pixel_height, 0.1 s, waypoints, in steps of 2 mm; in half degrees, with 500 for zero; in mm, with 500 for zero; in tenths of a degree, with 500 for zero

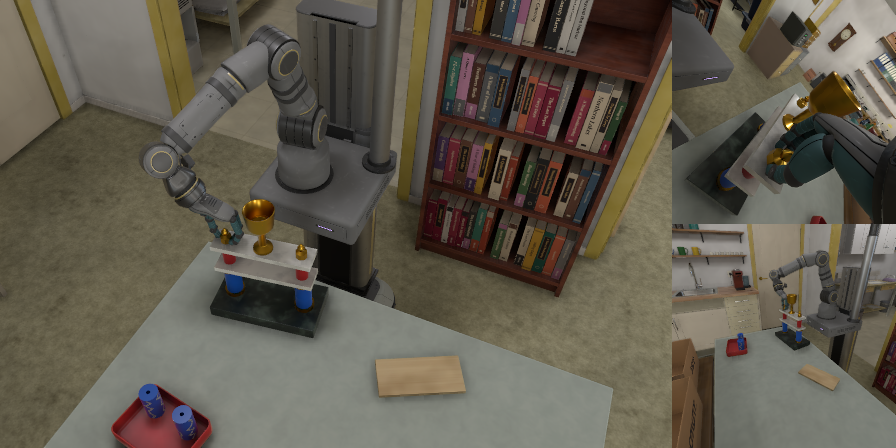R -227 945 859, 0 100 0, 95 0 -30, 21, tips 13 22 104, 18 56 105, 3 56 105. Base. Camera 1954, 0 73 69, 100 0 0

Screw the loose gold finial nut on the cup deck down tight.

R225235505500503500484t500502500i500496500m500496500 B501500500
